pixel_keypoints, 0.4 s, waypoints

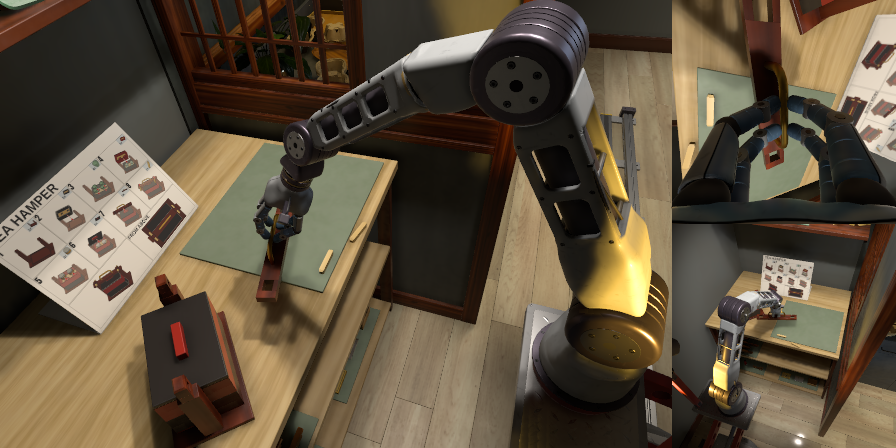R -132 10 958, -36 62 70, -93 -30 -22, 4, tips 19 -10 146, 18 10 146, -18 10 146, -18 -10 146. Base. Camera 856, -10 -68 -72

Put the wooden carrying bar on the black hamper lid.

R394478358386551357376550353t500516492i500477488m500477489r500521490 B500500500
